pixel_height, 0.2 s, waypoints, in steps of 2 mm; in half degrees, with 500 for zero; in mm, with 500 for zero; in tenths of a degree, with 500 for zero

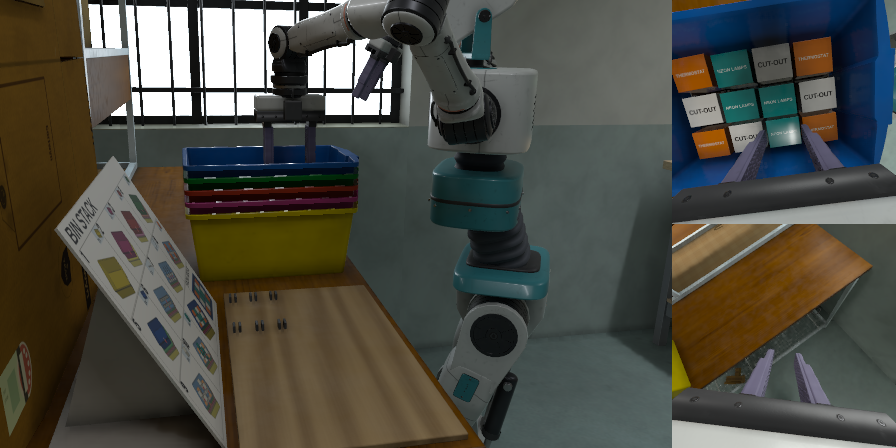R 74 122 1847, -45 89 6, 50 20 84, 38. L -86 247 1191, 0 100 1, 97 0 25, 64. Base. Camera 1330, 0 27 96, 100 -2 0

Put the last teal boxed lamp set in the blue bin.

R360094604 L283155567500500499500
